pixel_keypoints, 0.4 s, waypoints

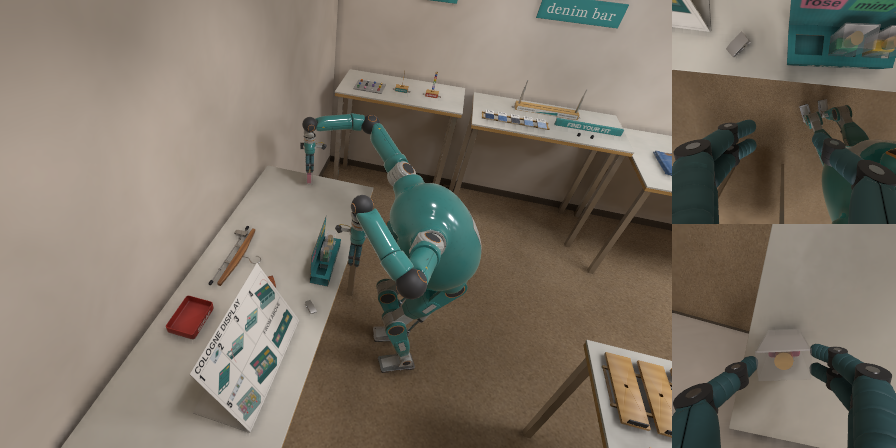R -136 -300 2128, -5 74 67, 6 67 -74, 56, tips 0 -37 146, 12 36 147, -12 36 147. L 74 114 1517, -5 74 67, 22 -64 73, 61, tips 0 40 146, 12 -38 147, -12 -38 147. Base. Camera 1307, 6 -74 -67

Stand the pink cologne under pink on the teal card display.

R473380498473406495473415501t500512498i500490499m500490499 L523511498521537496518557501t500500500i500500500m500500500 B500500500
